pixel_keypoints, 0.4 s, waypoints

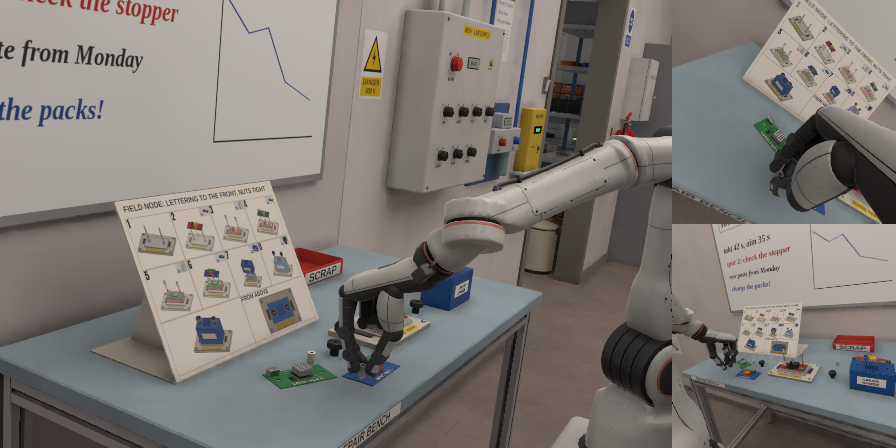R 43 219 1207, -14 96 25, -82 -25 52, 4, tips 21 49 176, 34 74 178, 9 76 177, -14 59 84, -31 57 76. Base. Camera 513, 10 -97 -21

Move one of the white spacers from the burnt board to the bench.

R532630482526739482516732479t500504499i499497499m500498499r500500500l501500500
